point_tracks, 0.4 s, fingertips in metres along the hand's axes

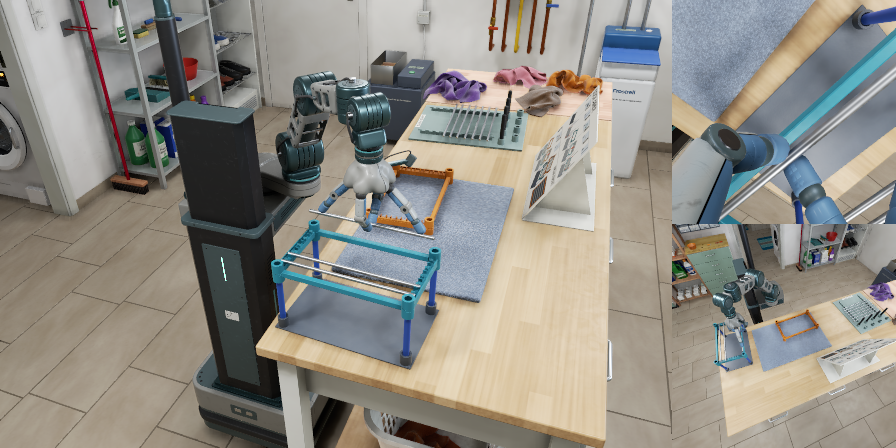R 76 -4 1321, 4 84 55, -43 51 -74, 2, tips 0 -8 156, 117 0 143, 0 13 156, -117 0 144. Base. Camera 1812, -4 -84 -55
0: (368.4, 173.6, 1.255)
1: (371.0, 218.5, 1.329)
2: (367.2, 223.5, 1.312)
3 thumb: (0.000, -0.008, 0.156)
4 index: (0.117, 0.000, 0.143)
5 middle: (0.000, 0.013, 0.156)
6 ring: (-0.117, 0.000, 0.144)
base: (0.000, 0.000, 0.000)

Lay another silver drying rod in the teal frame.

0: (368.8, 172.9, 1.256)
1: (371.2, 218.2, 1.329)
2: (367.8, 222.7, 1.314)
3 thumb: (0.000, 0.003, 0.149)
4 index: (0.111, 0.000, 0.148)
5 middle: (0.000, -0.010, 0.141)
6 ring: (-0.111, 0.000, 0.148)
base: (-0.028, 0.000, 0.008)
